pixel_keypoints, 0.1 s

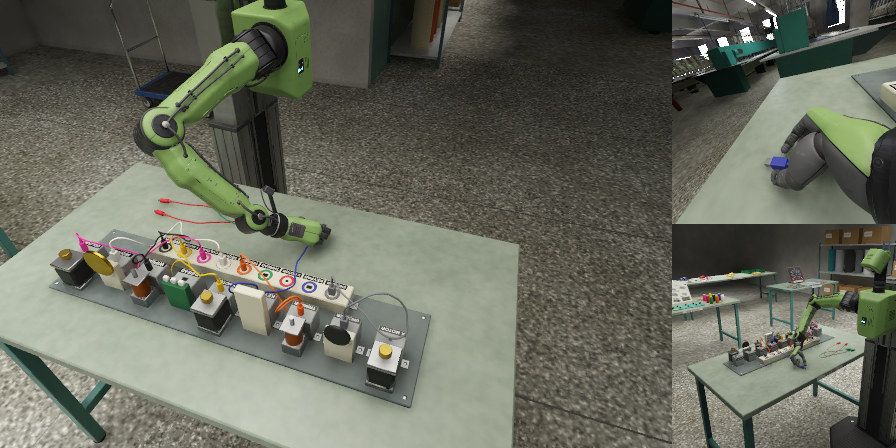R -47 14 1167, 31 6 95, 91 27 -32, 17, tips 15 24 124, 15 69 126, 7 44 74, -10 40 66. Base. Camera 796, -1 -75 -66

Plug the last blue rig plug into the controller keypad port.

R467502504478506503486511505t500500500i500500500m500500500r500500500 B500500500
